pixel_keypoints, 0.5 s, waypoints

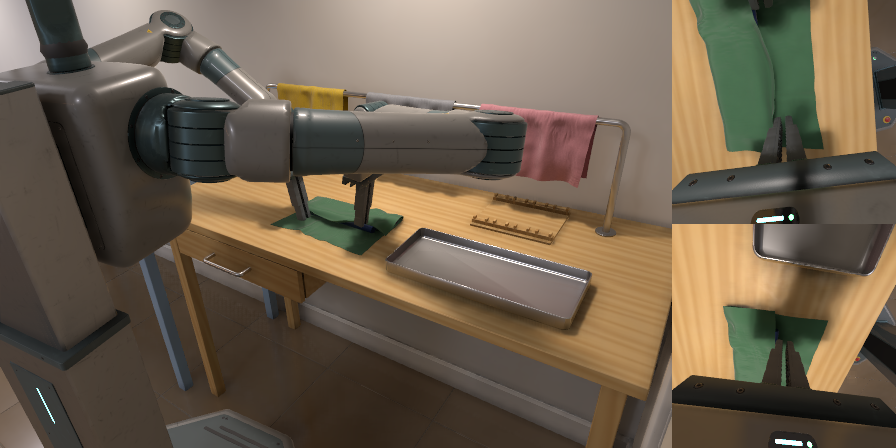R 62 -11 1203, -6 82 57, -59 43 -69, 7. L -87 -26 1318, 22 90 38, -60 43 -68, 7. Base. Camera 1419, -8 -87 -48

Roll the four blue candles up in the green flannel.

R542410536540469535533477532 L455422501462489498471481502
